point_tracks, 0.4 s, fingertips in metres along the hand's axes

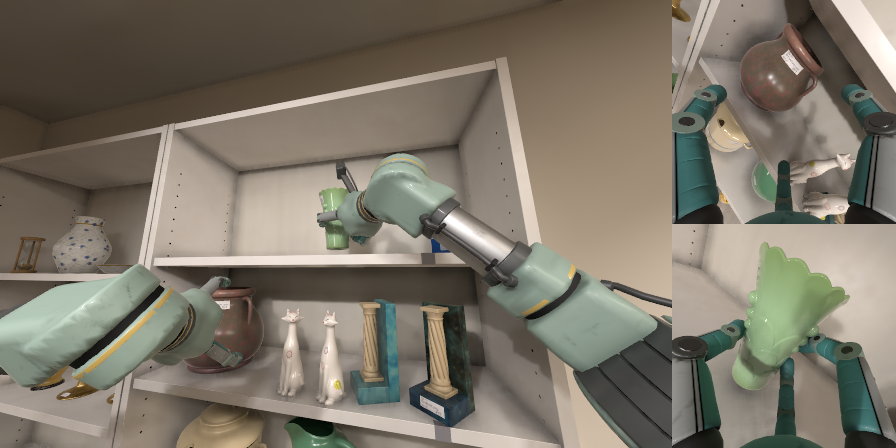R 23 1 526, -26 20 94, 97 5 26, 47, tips 0 -53 146, 16 14 143, -15 13 143. L -229 180 397, -21 42 89, 19 -87 45, 137, tips 0 77 147, 66 -39 146, -66 -39 147. Camera 227, 0 -98 21
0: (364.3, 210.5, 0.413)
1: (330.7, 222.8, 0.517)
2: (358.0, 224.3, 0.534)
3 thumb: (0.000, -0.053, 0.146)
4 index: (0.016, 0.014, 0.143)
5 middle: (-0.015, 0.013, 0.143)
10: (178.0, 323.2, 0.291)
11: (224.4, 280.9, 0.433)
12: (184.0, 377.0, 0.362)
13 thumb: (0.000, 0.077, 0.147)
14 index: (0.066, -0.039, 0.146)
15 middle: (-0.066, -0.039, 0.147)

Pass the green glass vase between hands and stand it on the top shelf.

0: (363.4, 215.8, 0.416)
1: (333.4, 226.9, 0.523)
2: (354.3, 228.0, 0.536)
3 thumb: (0.000, -0.020, 0.139)
4 index: (0.020, -0.005, 0.140)
5 middle: (-0.015, -0.006, 0.137)
10: (212.4, 303.6, 0.345)
11: (225.5, 282.4, 0.481)
12: (208.8, 370.7, 0.390)
13 thumb: (0.000, 0.078, 0.147)
14 index: (0.067, -0.038, 0.146)
15 middle: (-0.067, -0.038, 0.147)
